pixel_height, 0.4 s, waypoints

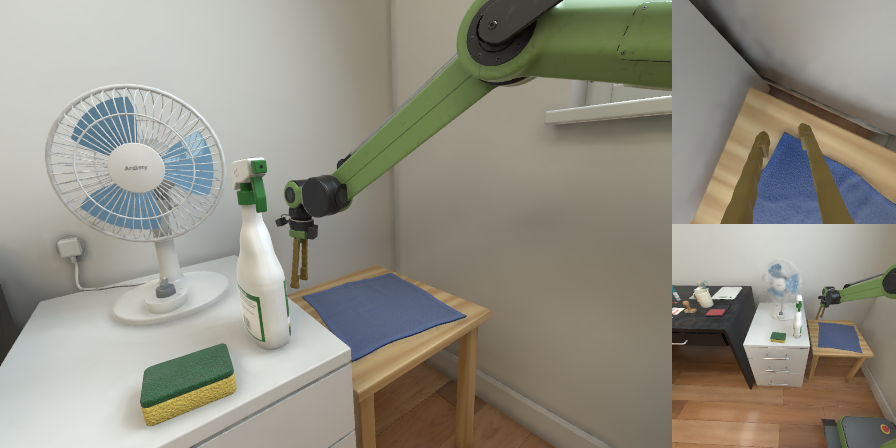R -131 360 829, -13 99 4, 33 0 94, 44. Camera 422, -2 23 97, 100 6 0

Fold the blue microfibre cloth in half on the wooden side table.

R305292019499497497500
